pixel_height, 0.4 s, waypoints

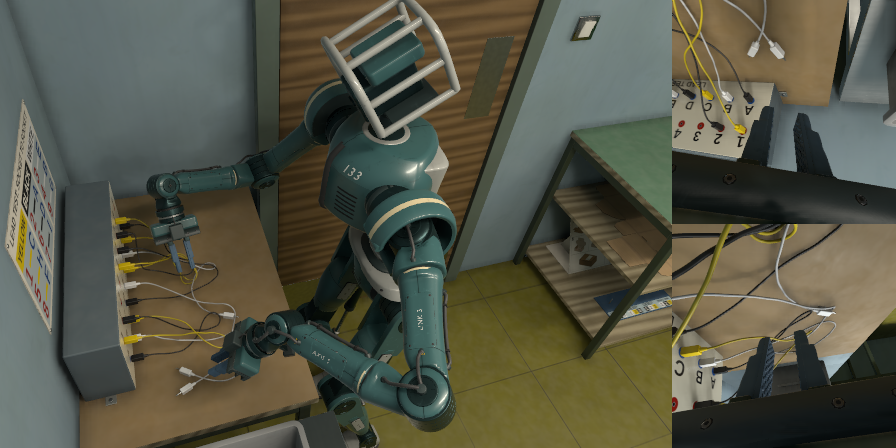R -297 1062 894, 27 81 -52, 89 -1 45, 22. L -166 1013 588, -67 74 2, -2 1 -100, 22. Base. Camera 1176, 6 70 71, 100 -8 0

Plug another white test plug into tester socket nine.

R202281096502440503500 L216363164 B500500500
